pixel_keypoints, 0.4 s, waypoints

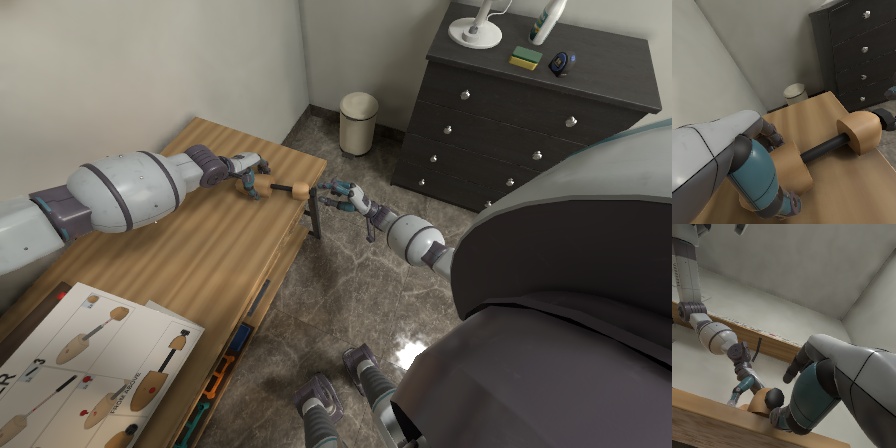R -43 -104 868, -98 -17 9, 2 -55 -83, 28, tips 21 24 154, 22 92 154, 9 55 92. L -259 -137 885, 13 48 87, -18 87 -45, 75, tips 21 -11 153, 30 -105 155, 6 -107 155. Base. Camera 749, 0 -46 -89

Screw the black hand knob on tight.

R528455480492452489491442469t500500500i500501500m500500500 L393403500406453504413425497t503460493i499524497m501515498
